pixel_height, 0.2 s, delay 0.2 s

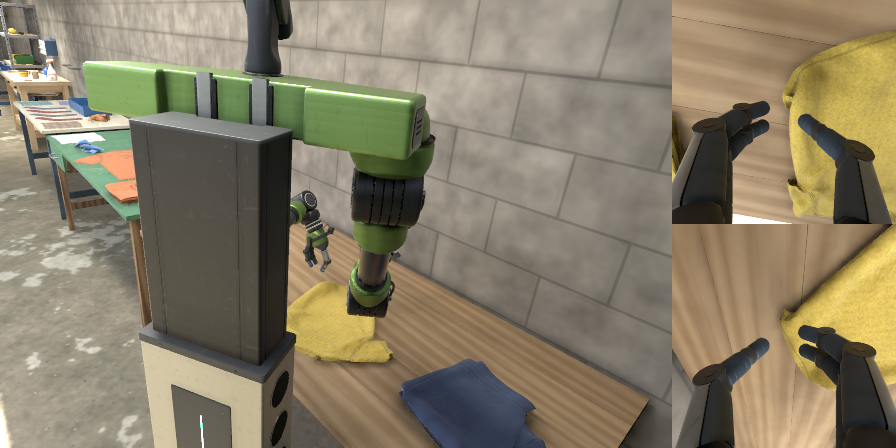R 198 746 1318, 4 100 9, -68 9 -73, 32, tips 0 -25 145, 12 24 146, -12 24 146. L -13 751 1369, 6 99 14, 71 6 -70, 31, tips 0 24 145, 12 -24 147, -12 -24 147. Base. Camera 850, 3 39 92, 100 -7 0

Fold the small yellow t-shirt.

R371281055489481504501t500500500i500500500m500500500 L319273050492497504501t500500500i500500500m500500500 B500500500
